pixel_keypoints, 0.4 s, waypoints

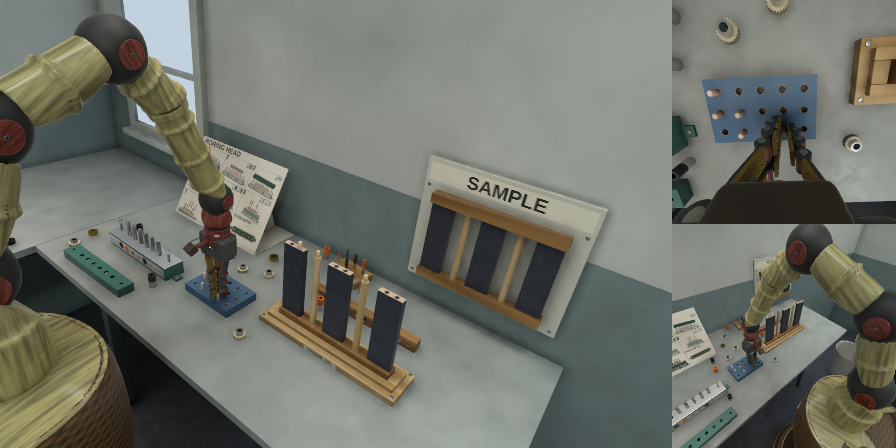R -313 180 1206, -9 87 48, 78 36 -51, 9. Base. Camera 812, 9 -87 -48

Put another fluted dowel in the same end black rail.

R401483439399543439406547445 B500500500
